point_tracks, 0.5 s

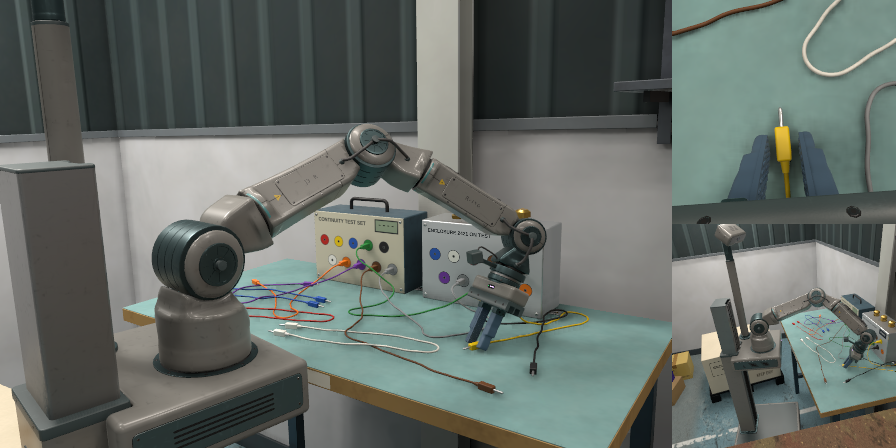R 276 227 1127, -41 91 -5, -43 -15 89, 24. Base. Camera 450, -4 -98 -18
0: (501.5, 283.4, 1.133)
1: (484.3, 343.4, 1.107)
2: (469.7, 336.1, 1.146)
base: (0.000, 0.000, 0.000)

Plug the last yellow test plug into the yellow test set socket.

0: (502.3, 281.6, 1.134)
1: (481.0, 339.5, 1.118)
2: (474.4, 336.2, 1.136)
